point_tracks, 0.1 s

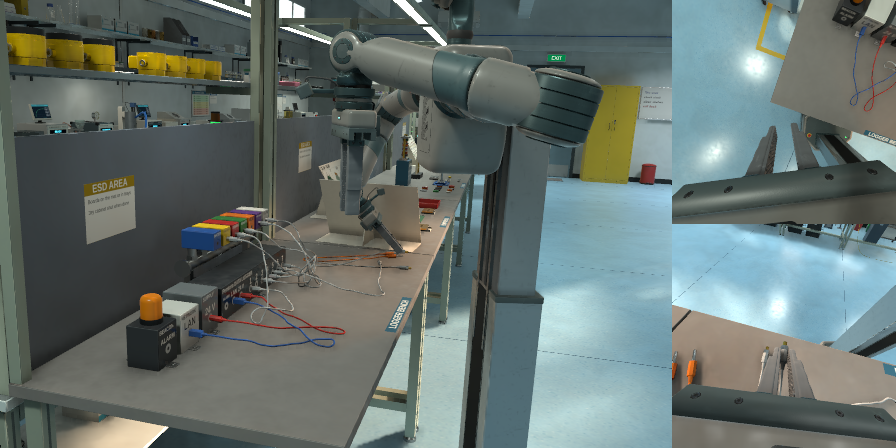R 221 87 2136, 65 76 7, -13 20 -97, 13. L 24 -31 1053, -3 98 20, -22 -21 95, 27. Base. Camera 1405, 4 -98 -21
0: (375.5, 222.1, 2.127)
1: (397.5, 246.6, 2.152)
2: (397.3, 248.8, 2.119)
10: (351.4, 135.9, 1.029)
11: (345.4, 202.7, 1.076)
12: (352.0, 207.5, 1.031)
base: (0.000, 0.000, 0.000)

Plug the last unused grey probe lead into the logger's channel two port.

0: (374.9, 221.2, 2.125)
1: (396.2, 247.0, 2.139)
2: (395.6, 248.4, 2.119)
10: (351.6, 135.9, 1.029)
11: (345.6, 202.7, 1.075)
12: (352.2, 207.5, 1.031)
